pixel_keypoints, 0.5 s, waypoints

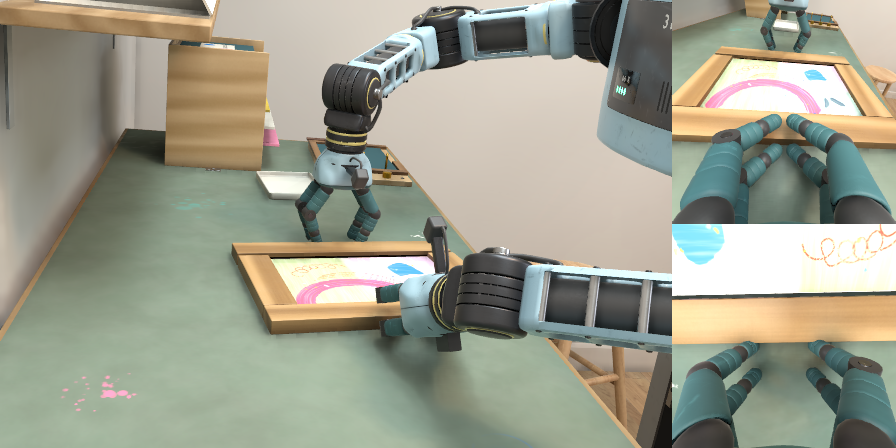R -1 17 1162, -11 94 32, -95 0 -31, 50, tips 18 -33 131, 19 33 131, -19 33 131, -19 -33 131. L 83 101 906, -28 16 95, 95 -7 29, 4, tips 19 10 131, 19 -10 131, -19 -9 131, -19 11 131. Base. Camera 396, 10 -95 -31

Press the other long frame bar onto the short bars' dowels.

R506400505511514500486514508t501517500i500485500m500484501r500518501 L612622500578625500562628501t500500499i500500500m500493503r500498502 B500500500
